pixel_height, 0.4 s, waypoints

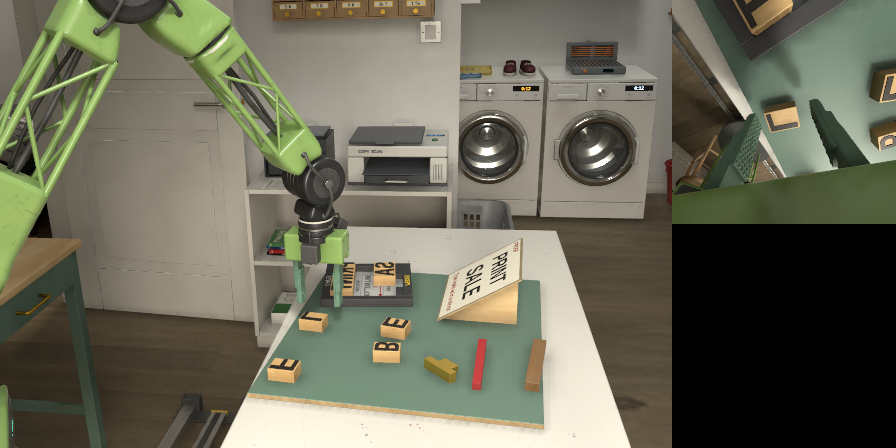R -51 596 1274, 1 100 1, 95 0 -30, 62. Base. Camera 651, -1 33 94, 100 3 0

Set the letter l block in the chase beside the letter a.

R312308047499503500500 B500500500
